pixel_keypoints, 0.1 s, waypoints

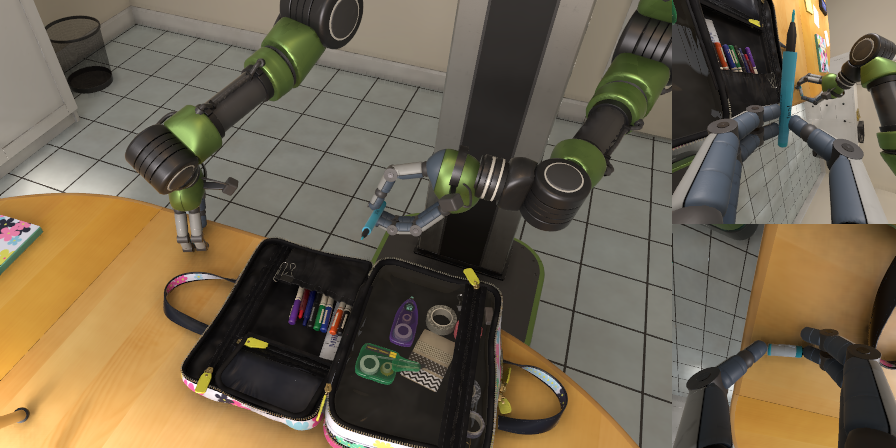R -243 15 956, 0 70 72, 4 72 -70, 38, tips 0 -28 144, 12 26 146, -12 28 146. L 67 -20 786, -84 35 41, -47 -86 -22, 6, tips 0 12 144, 12 -11 146, -12 -11 146. Camera 715, 0 -69 -72

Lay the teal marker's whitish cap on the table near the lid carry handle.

R343404479358472478350510463t500494502i500505501m500504501 L613425495535466499542484497t500478488i500517492m500517492
